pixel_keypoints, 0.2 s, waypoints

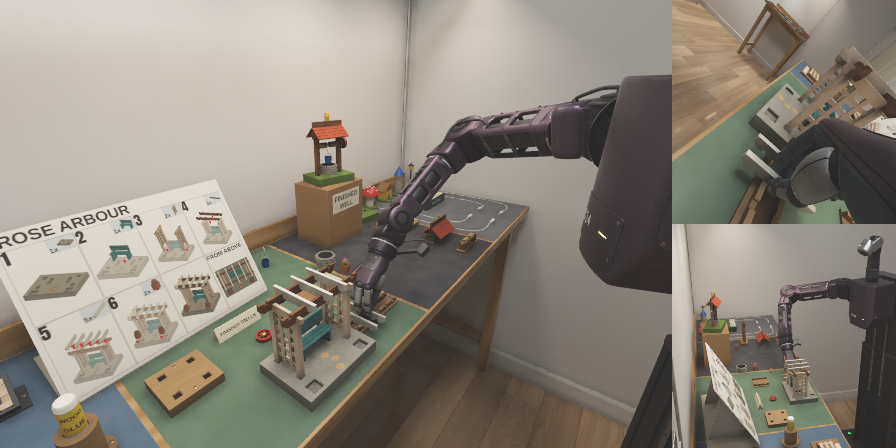R 69 181 724, -5 96 29, -64 19 -74, 2, tips 13 32 105, 20 46 105, 5 47 105, -8 34 55, -18 33 50. Base. Camera 471, -3 -93 -38

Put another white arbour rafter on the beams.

R536548500533624497529628503t502516493i498492497m499493497r500500498l501500498 B500500500
